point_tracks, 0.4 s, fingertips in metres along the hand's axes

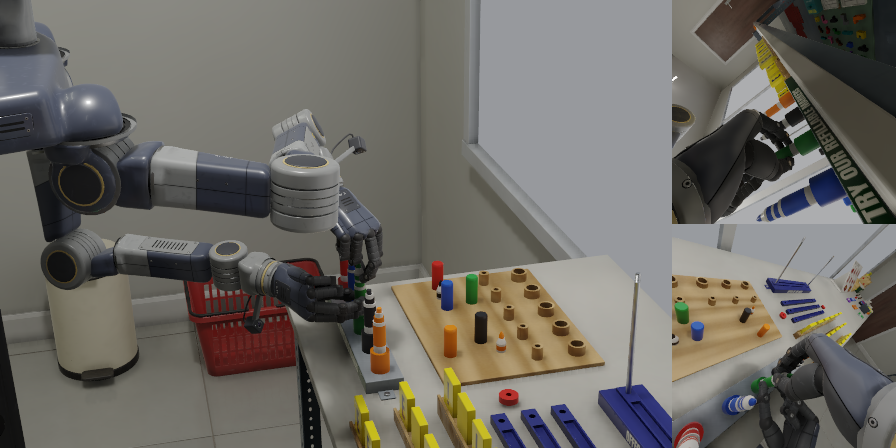R 41 74 1747, 5 91 41, 68 26 -68, 0, tips 20 42 123, 23 53 124, 6 60 126, -10 43 56, -22 42 51. L 36 125 1766, 100 -2 8, -8 -40 91, 12, tips 14 -33 124, 23 -60 125, 6 -61 124, -10 -43 56, -22 -42 51. Base. Camera 905, -4 -91 -41
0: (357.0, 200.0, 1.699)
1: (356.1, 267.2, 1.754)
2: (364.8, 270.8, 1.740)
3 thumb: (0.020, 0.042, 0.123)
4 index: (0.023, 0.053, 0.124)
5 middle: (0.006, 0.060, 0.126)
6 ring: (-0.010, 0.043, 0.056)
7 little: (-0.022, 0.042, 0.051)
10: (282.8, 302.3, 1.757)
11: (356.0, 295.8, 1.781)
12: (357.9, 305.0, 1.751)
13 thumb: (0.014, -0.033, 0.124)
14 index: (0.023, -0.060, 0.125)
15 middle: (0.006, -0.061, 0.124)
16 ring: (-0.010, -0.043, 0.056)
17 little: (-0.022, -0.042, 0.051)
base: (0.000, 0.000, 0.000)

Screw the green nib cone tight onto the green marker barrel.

0: (357.2, 199.2, 1.699)
1: (356.7, 266.4, 1.754)
2: (365.4, 270.0, 1.741)
3 thumb: (0.017, 0.052, 0.119)
4 index: (0.022, 0.047, 0.122)
5 middle: (0.006, 0.049, 0.122)
7 little: (-0.021, 0.042, 0.051)
10: (283.2, 301.9, 1.758)
11: (356.6, 296.9, 1.776)
12: (357.9, 302.8, 1.758)
13 thumb: (0.018, -0.052, 0.118)
14 index: (0.021, -0.047, 0.120)
15 middle: (0.006, -0.054, 0.122)
17 little: (-0.021, -0.041, 0.051)
